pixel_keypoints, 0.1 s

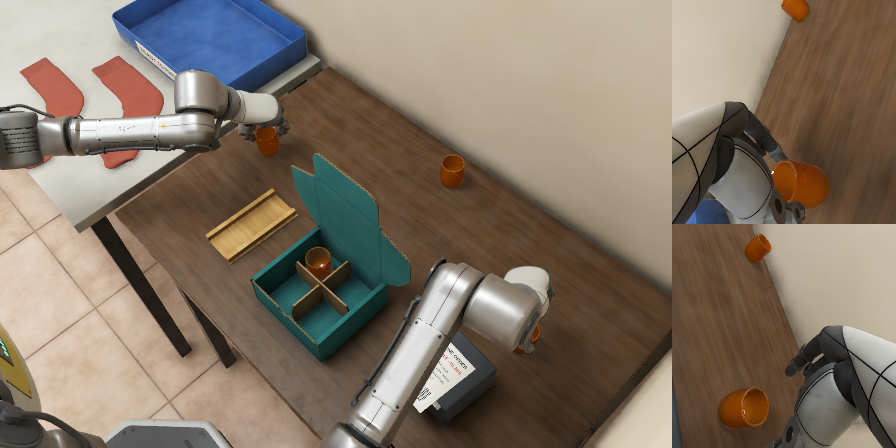R 307 150 988, 39 61 70, 29 -80 53, 56, tips 11 2 134, 16 101 136, 6 47 80, -11 44 71. L -147 -191 1329, -1 27 96, -97 22 -7, 27, tips 13 -19 134, 16 -77 135, 7 -47 71, -11 -45 62. Base. Camera 1022, -7 -57 -82

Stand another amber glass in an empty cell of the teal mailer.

R676576503688671501694605503t500500500i500499500m500501501r500500500 L425329501423368501438363500t501487498i501512498m500500498r500499498
